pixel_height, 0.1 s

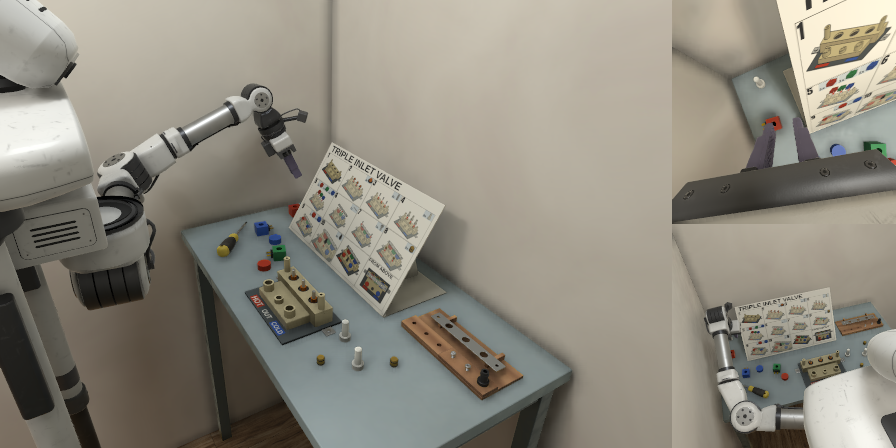R -106 495 1239, 39 91 14, 35 -1 -94, 26. Base. Camera 646, 1 47 88, 100 -1 0

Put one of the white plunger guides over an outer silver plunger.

R301171135502491495500 B500500500
